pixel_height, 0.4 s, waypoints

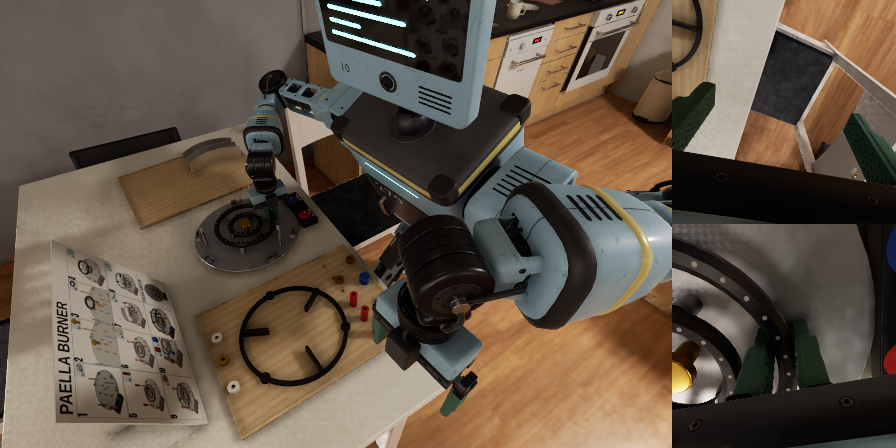R -220 787 849, -1 100 0, 85 0 52, 17. L 93 461 206, 0 100 0, 62 0 -79, 110. Base. Camera 815, -1 70 72, 100 1 0

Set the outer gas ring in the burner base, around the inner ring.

R271217027499500501515 L412366354
